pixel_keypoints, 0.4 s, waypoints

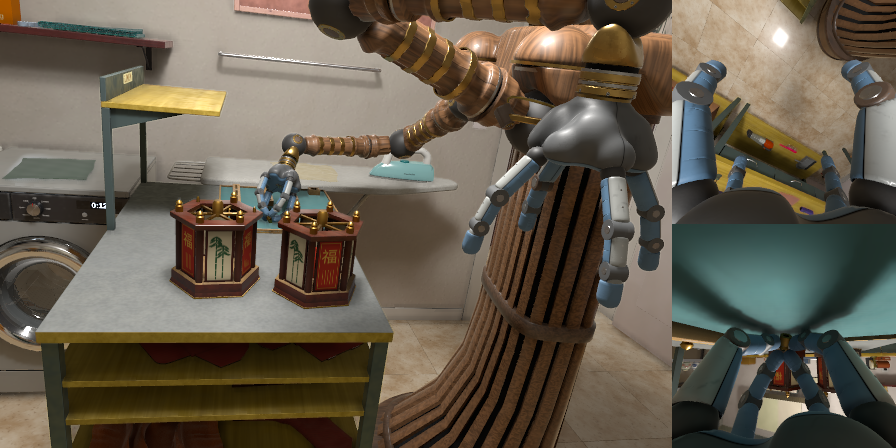R -205 -29 1565, -22 83 -50, 65 -25 -71, 11, tips 0 -20 177, 19 3 176, 1 11 172, -12 -1 173. L 274 31 615, -11 94 33, -2 -33 94, 195, tips 0 110 179, 110 0 179, 0 -110 179, -110 0 179. Base. Camera 544, 10 -94 -33

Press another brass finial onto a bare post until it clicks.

R444438501431486499435483504t499504498i495492498m499502501r499501501 L750392499690494500769597500 B500500500
